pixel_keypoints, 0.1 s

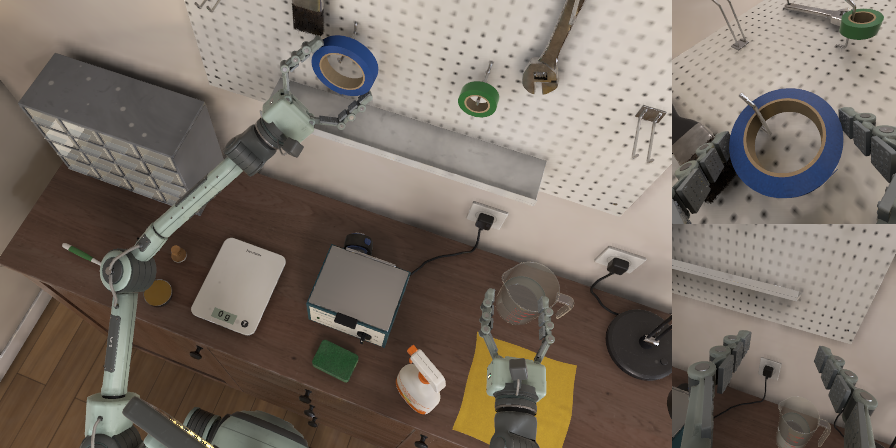R 310 135 1042, 15 -86 49, 99 14 -6, 78. L 18 -263 1018, 75 -57 -34, 66 58 49, 116. Camera 1442, 0 -42 -91

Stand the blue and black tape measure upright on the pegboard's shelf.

R677717500 L456339499533313498480228498
